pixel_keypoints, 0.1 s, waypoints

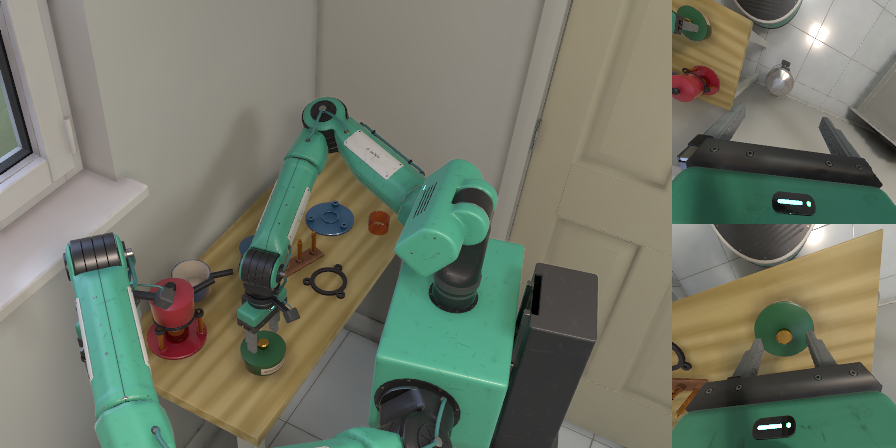R -158 245 1683, -5 75 66, -57 53 -63, 63. L -347 207 1232, -4 74 67, -26 64 -73, 110. Base. Camera 2193, 4 -74 -67

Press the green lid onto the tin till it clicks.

R426591483441627487412670481 L271617500263740500301648500 B500500500
